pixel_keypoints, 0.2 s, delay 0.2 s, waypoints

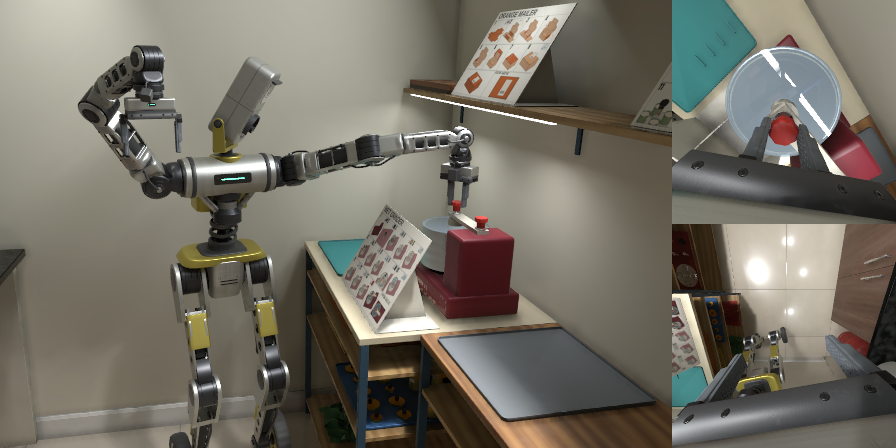R -441 -181 1450, -2 96 27, -90 10 -42, 110. L 388 -69 1927, -1 96 27, 77 18 -62, 36. Base. Camera 749, 2 -96 -27

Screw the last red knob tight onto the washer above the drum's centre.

R314311500 L622412500620471498619466503 B501500500
